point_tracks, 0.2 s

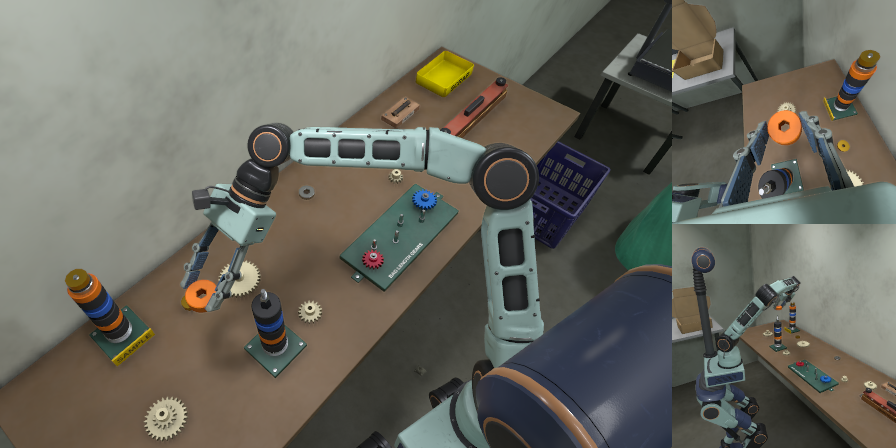R -228 111 872, -46 84 28, -75 -54 39, 54. Base. Camera 1071, 1 -59 -80
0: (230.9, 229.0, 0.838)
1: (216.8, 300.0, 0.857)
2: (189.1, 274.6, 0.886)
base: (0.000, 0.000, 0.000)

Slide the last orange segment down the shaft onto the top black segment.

0: (258.3, 219.0, 0.846)
1: (247.8, 289.5, 0.866)
2: (220.0, 271.2, 0.887)
